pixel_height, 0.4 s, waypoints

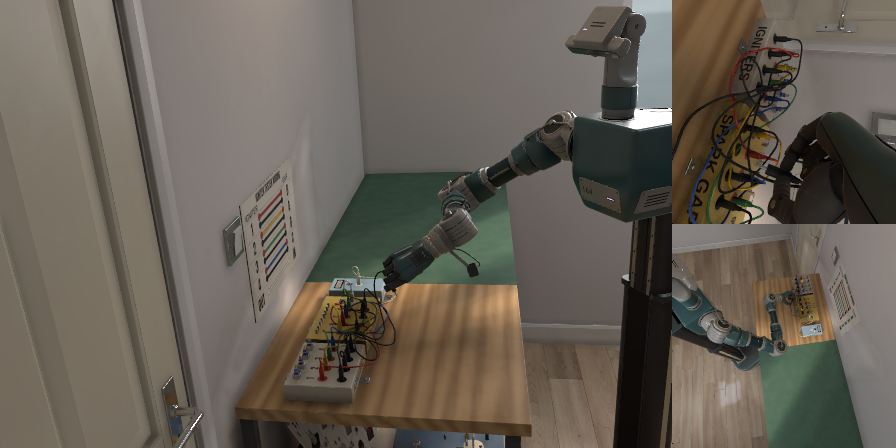R 70 712 1477, -60 65 47, -60 1 -80, 0, tips 18 35 106, 19 55 108, 6 45 63, -10 43 56, -22 42 51. Base. Camera 851, -3 34 94, 100 8 0

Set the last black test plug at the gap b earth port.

R372286139515529517501t501507497i501494496m500500500r500500500l501500500 B500500500
